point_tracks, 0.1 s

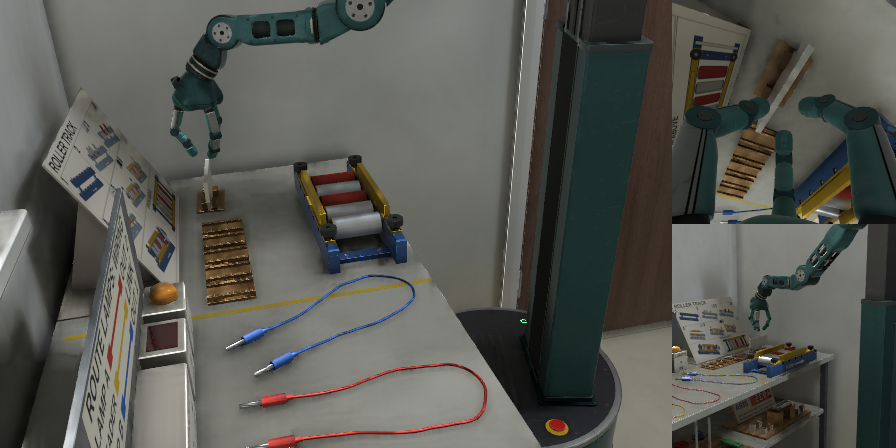R -271 -157 1364, 4 88 47, 99 -11 11, 33, tips 0 -25 153, 21 12 152, -21 12 152. Base. Camera 603, -5 -89 -46
0: (196.3, 90.8, 1.308)
1: (191.6, 148.5, 1.361)
2: (217.3, 146.1, 1.367)
3: (0.000, -0.025, 0.153)
4: (0.021, 0.012, 0.152)
5: (-0.021, 0.012, 0.152)
base: (0.000, 0.000, 0.000)

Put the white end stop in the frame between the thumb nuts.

0: (197.5, 98.8, 1.316)
1: (192.7, 155.8, 1.369)
2: (218.4, 153.4, 1.375)
5: (-0.022, 0.012, 0.152)
